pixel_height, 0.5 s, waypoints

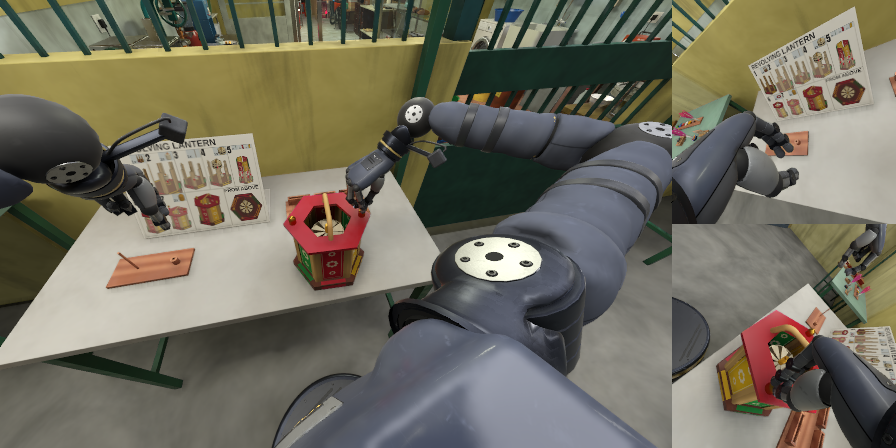R 65 387 402, -2 100 2, -92 -1 -40, 0, tips 15 40 125, 24 48 125, 6 47 124, -10 41 60, -21 40 55. L -317 295 277, 0 100 1, 65 1 -76, 21, tips 15 -29 125, 23 -64 126, 7 -65 126, -10 -41 66, -22 -39 59. Base. Camera 611, 0 75 66, 100 0 0

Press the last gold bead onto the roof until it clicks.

R362207220498499498500t501508498i499496499m500499500r500500500l500500500 L161215315499500500500t500500500i500500500m500501500r500500500l500500500 B500500500
